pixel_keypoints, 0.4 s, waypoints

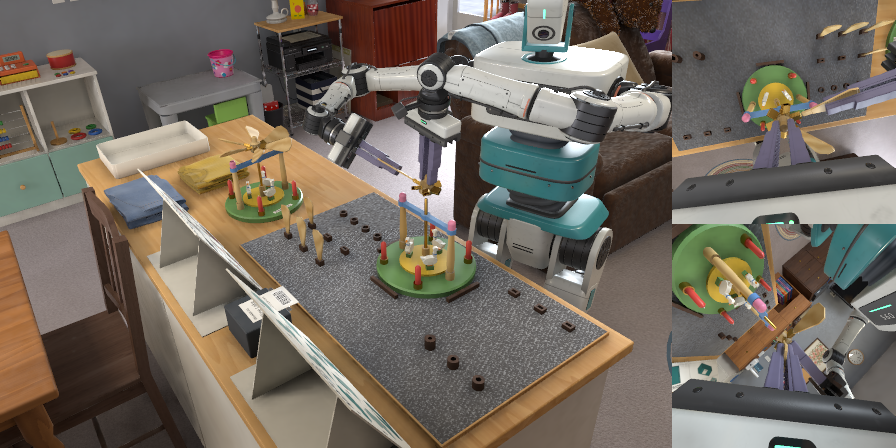R 141 -134 1384, 75 52 -41, 49 -85 -18, 3. L 213 -110 1326, 5 76 65, -57 -51 64, 15. Base. Camera 889, -7 -85 -52

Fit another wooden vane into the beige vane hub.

R521383498558422497561414498 L594360500588424496594430503 B500500500
